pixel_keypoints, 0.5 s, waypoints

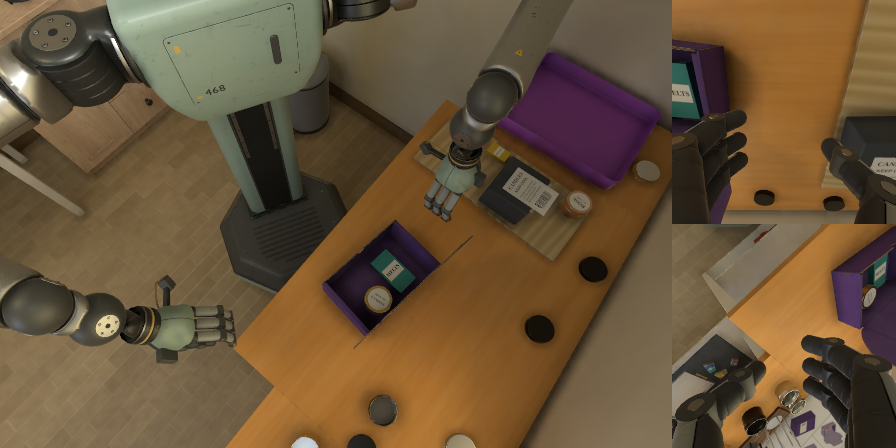R -227 216 766, 53 33 78, 81 -48 -35, 34, tips 0 -26 145, 23 25 147, 0 25 146, -23 25 147. L 262 -58 897, 11 48 87, 72 -64 26, 71, tips 0 45 145, 23 -43 147, 0 -43 147, -23 -43 147. Base. Camera 957, 0 -36 -93

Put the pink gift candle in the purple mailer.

R328654500371674501393656499t500500500i500500500m500500500r500500500 L703391508694422509673457510t500500500i500500500m500500500r500500500 B500500500
